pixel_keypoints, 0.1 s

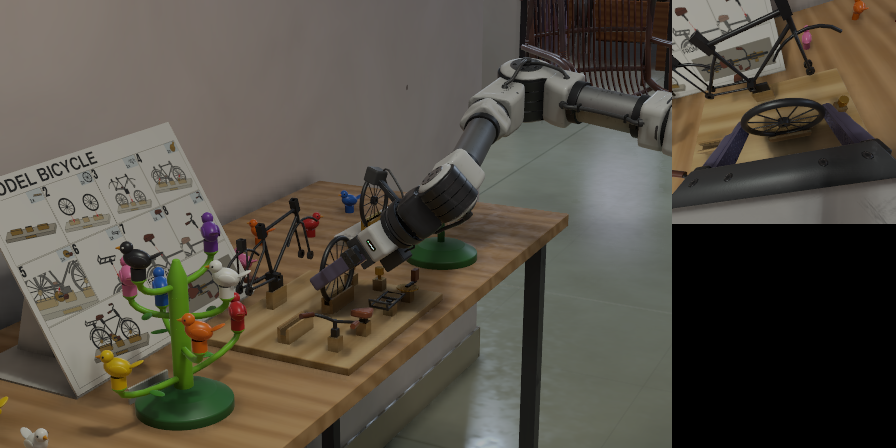R 4 68 1673, -68 49 54, 48 -26 84, 103. Camera 637, -2 -95 -30

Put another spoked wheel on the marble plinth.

R559481499483558502519525497
